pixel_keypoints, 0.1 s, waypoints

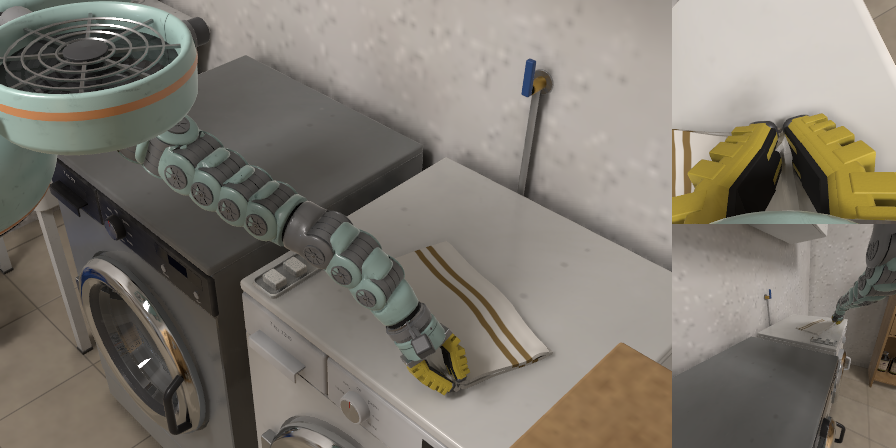R 169 226 1225, 59 77 24, -78 62 -11, 1. Camera 958, -1 -79 -62

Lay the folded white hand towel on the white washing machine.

R562651498613735498600752497
